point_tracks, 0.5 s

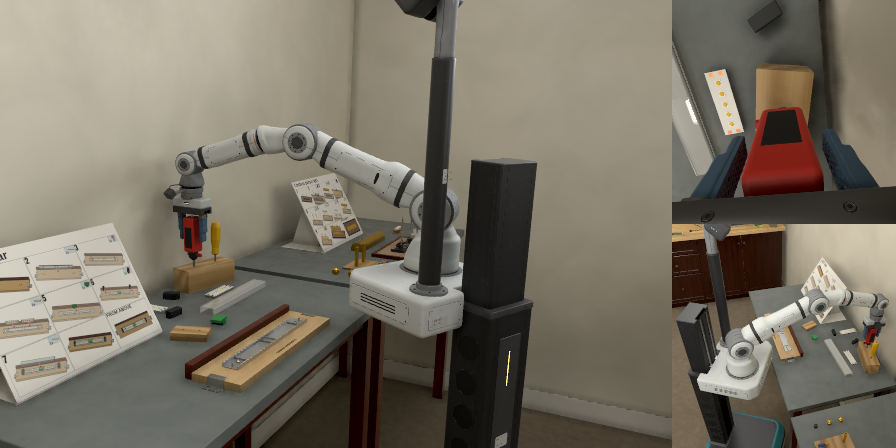R -435 37 1873, -2 97 22, -89 -12 44, 66. Base. Camera 587, 3 -98 -20
0: (190.8, 196.5, 1.846)
1: (203.3, 237.0, 1.854)
2: (181.3, 233.4, 1.892)
base: (0.000, 0.000, 0.000)

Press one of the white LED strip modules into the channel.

0: (190.8, 181.8, 1.837)
1: (203.3, 222.6, 1.845)
2: (181.1, 219.3, 1.883)
